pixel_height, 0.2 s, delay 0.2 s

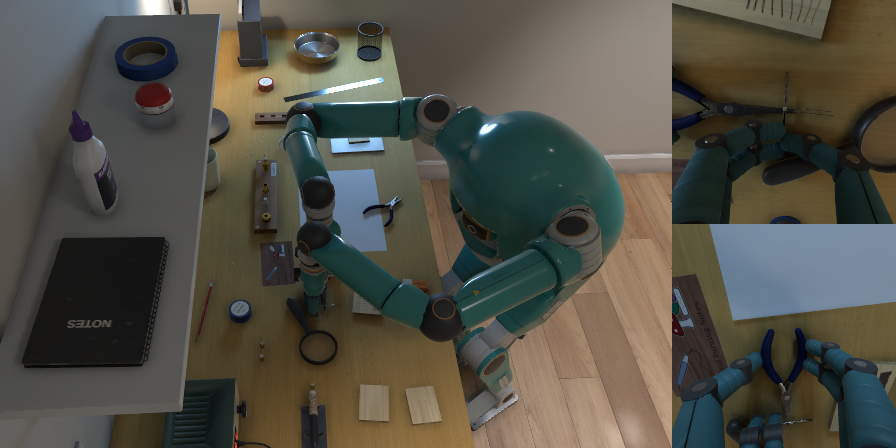R -14 1273 1058, 5 100 0, 100 -5 2, 45, tips 0 -32 146, 12 31 150, -12 29 150. L -38 1289 942, -3 100 1, 6 1 -100, 0, tips 0 5 132, 12 -7 133, -12 -7 133. Base. Camera 1294, 1 73 68, 100 -1 0

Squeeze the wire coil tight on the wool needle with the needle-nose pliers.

R323263018500499500510t500494499i500508499m500508498 L311305004500500500500t500484488i500515489m500514490
